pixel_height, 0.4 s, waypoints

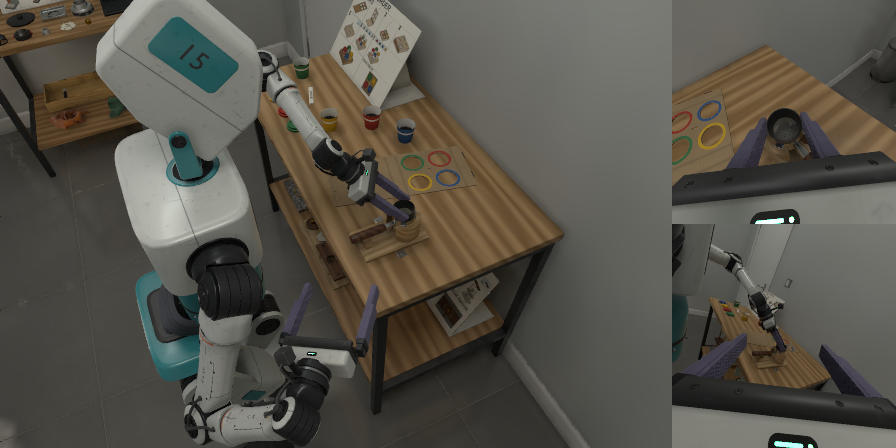R -27 824 516, 27 7 96, 93 -29 -24, 128. L 137 1002 887, 75 66 -12, -15 0 -99, 58. Base. Camera 1104, -3 77 64, 100 4 0

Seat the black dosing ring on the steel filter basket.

R339291280500500500500 L404208098501500512491 B500500500
